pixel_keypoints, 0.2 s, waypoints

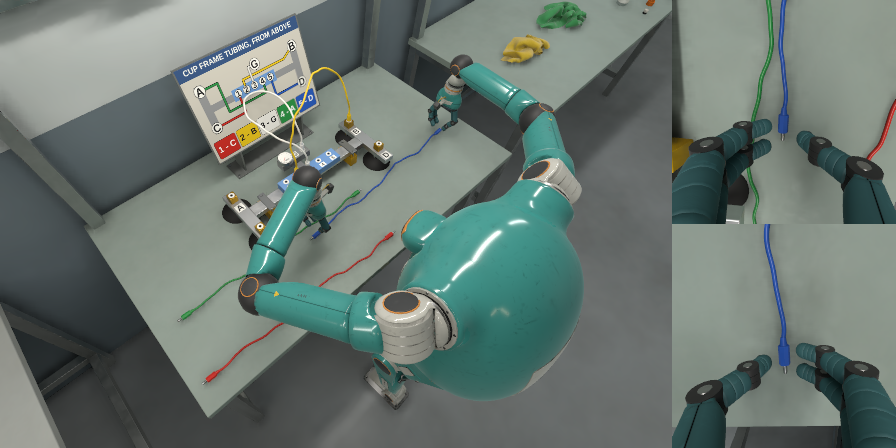R 385 -371 1405, -7 56 82, -71 -61 36, 24, tips 0 -21 146, 12 20 147, -12 20 146. L -60 2 1145, 5 47 88, 71 60 -36, 25, tips 0 22 146, 12 -20 147, -12 -20 147. Base. Camera 1040, 1 -53 -85

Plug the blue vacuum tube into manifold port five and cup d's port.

R610314502607358503595347505t500499500i500500500m500501501 L478472525484509522476498519t500500500i500500500m500500500 B500500500
